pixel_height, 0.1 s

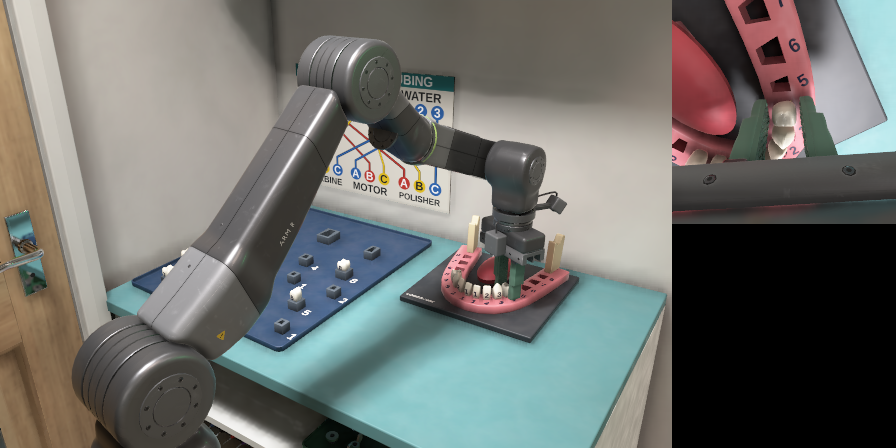R 282 549 961, 0 100 0, 44 0 -90, 26. Base. Camera 595, -1 40 92, 100 4 0

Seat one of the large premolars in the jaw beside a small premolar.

R507286049500500500507 B500500500
